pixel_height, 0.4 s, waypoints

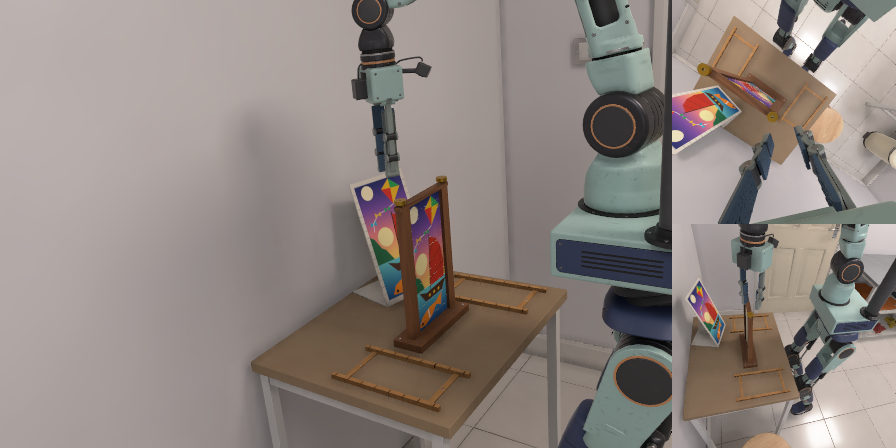R 65 289 1195, 0 100 0, 23 0 -97, 39. Base. Camera 703, -4 32 95, 99 12 0

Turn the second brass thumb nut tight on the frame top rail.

done
